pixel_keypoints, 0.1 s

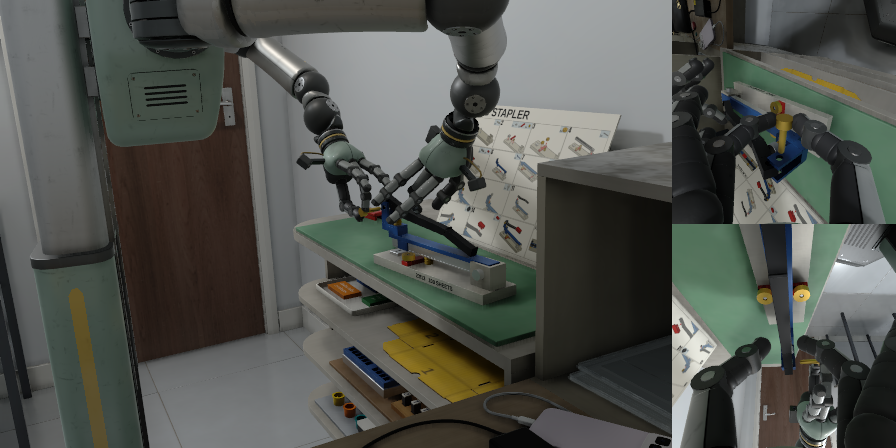R 166 -36 1205, -22 73 65, -84 19 -50, 25, tips 0 -22 145, 23 101 131, 0 21 146, -23 102 129. L 48 -29 1283, 33 82 -46, -33 56 76, 12, tips 0 16 144, 23 -78 145, 0 -14 146, -23 -79 145. Base. Camera 1203, -6 -97 -25

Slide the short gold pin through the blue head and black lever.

R613392500601469501580476499t500499500i500503497m500501500r500500500 L503403500522480497526471503t500487495m500519492r500499500 B500500500
